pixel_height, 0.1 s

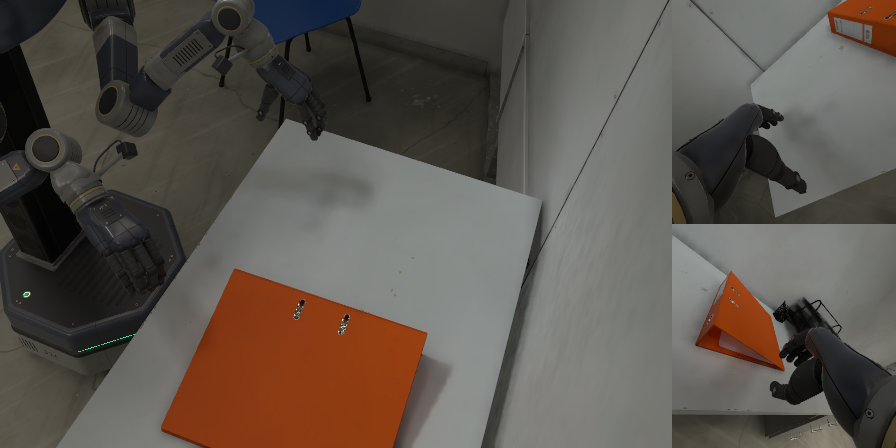R -253 854 589, 24 91 -34, 71 -40 -58, 41, tips 15 20 124, 21 75 125, 4 76 125, -12 75 122, -27 77 109. L -42 838 949, 0 100 0, -93 0 37, 96, tips 15 12 123, 21 -106 124, 4 -106 125, -13 -107 122, -28 -104 102. Camera 987, 5 77 64, 100 -6 0

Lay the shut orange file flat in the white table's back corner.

R157281111489512489493t500508499i500493499m500496500r500500500l500500500 L287124148500500500500
